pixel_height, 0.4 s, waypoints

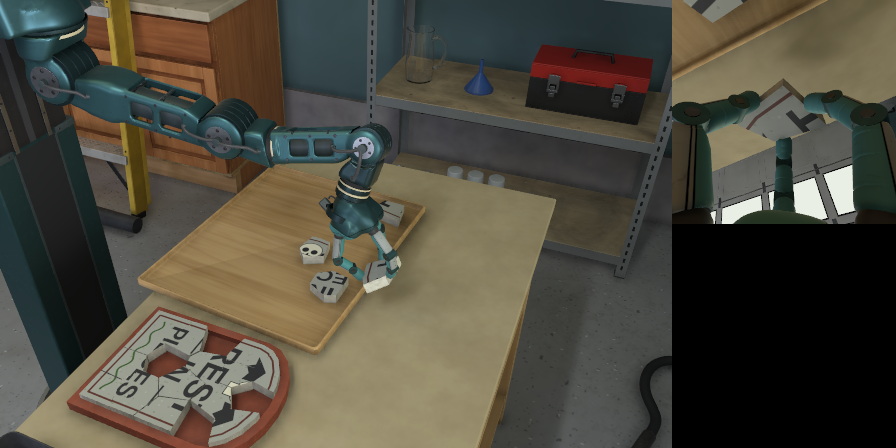R 64 788 951, 35 93 -10, 93 -33 17, 51, tips 0 -35 152, 27 15 152, -31 18 152. Base. Camera 899, -1 59 81, 100 2 0

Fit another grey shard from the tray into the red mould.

R326304097497460533485t500510497i488494496m514492495 B500500500
